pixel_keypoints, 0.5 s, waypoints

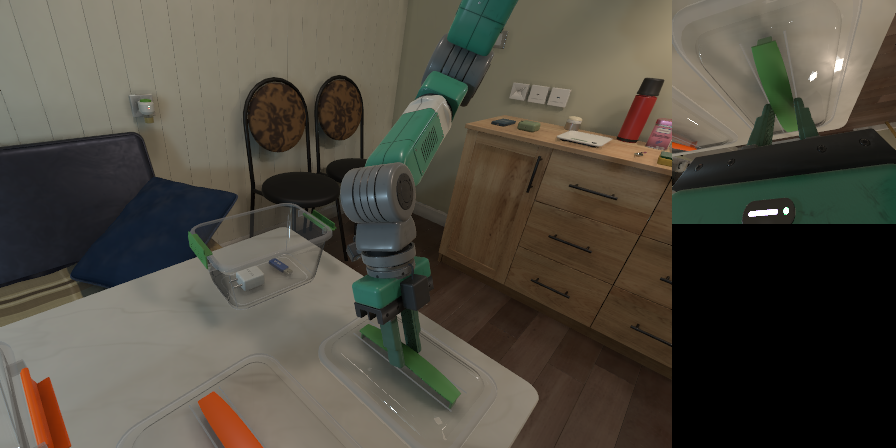R 96 176 491, 19 96 22, 73 -29 63, 28. Base. Camera 418, 6 -88 -48

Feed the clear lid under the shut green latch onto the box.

R555550485565676505572666469 B500500500
